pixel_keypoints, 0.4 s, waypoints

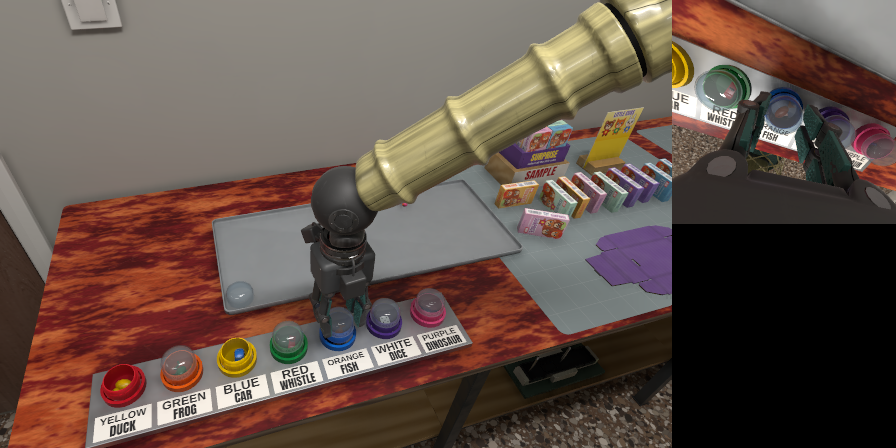R 5 144 709, -3 75 66, 92 -23 31, 44. Camera 647, 3 -75 -66

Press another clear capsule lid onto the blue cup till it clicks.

R505550492487636495518621491
